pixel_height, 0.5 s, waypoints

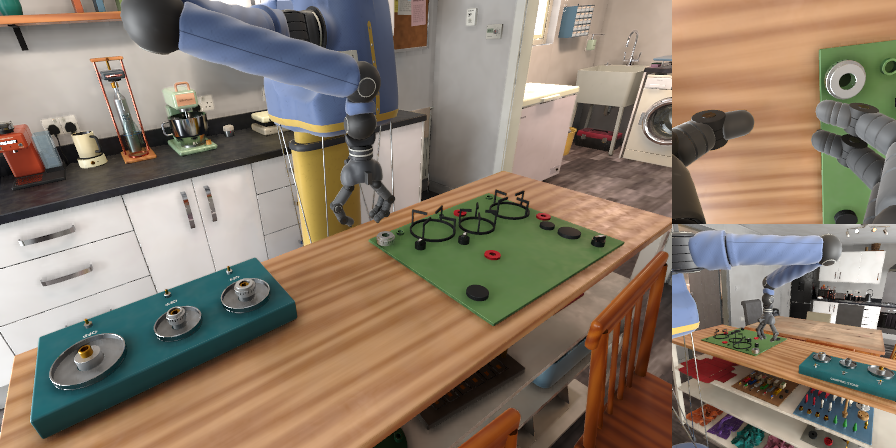R 42 469 902, -1 100 0, 93 1 37, 54, tips 0 -39 163, 15 37 165, -15 37 165. Base. Camera 584, -3 47 88, 100 7 0

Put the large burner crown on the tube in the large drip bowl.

R384224066500498500501t500500500i500500500m500500500 B500501500
